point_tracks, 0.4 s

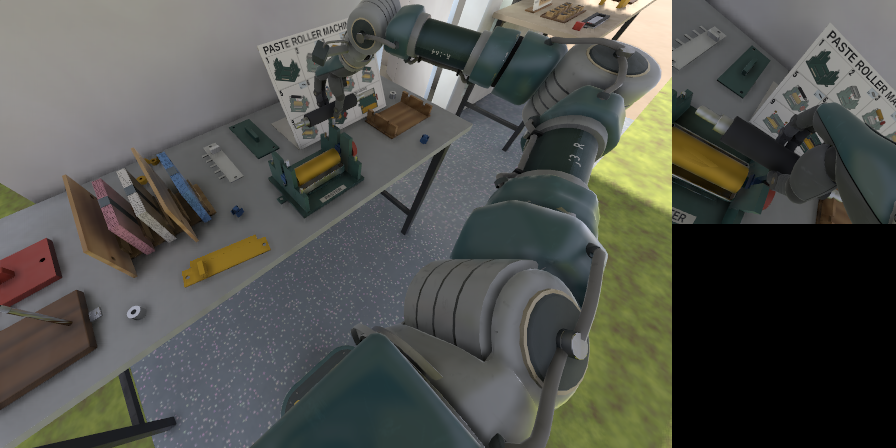R -13 -289 600, 1 55 83, -64 -64 43, 26, tips 15 26 124, 23 67 125, 6 67 125, -10 43 56, -22 42 51. Base. Head -39 57. Camera 547, 0 -55 -84
0: (328.2, 53.8, 0.500)
1: (335.6, 112.3, 0.590)
2: (324.1, 104.4, 0.610)
3: (0.015, 0.026, 0.124)
4: (0.023, 0.067, 0.125)
5: (0.006, 0.067, 0.125)
6: (-0.010, 0.043, 0.056)
7: (-0.022, 0.042, 0.051)
base: (0.000, 0.000, 0.000)
head: (-0.685, 0.989)

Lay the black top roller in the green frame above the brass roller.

0: (310.6, 70.1, 0.493)
1: (318.9, 125.4, 0.586)
2: (311.4, 119.7, 0.599)
3: (0.017, 0.047, 0.118)
4: (0.023, 0.056, 0.122)
5: (0.006, 0.057, 0.122)
6: (-0.010, 0.043, 0.055)
7: (-0.021, 0.042, 0.051)
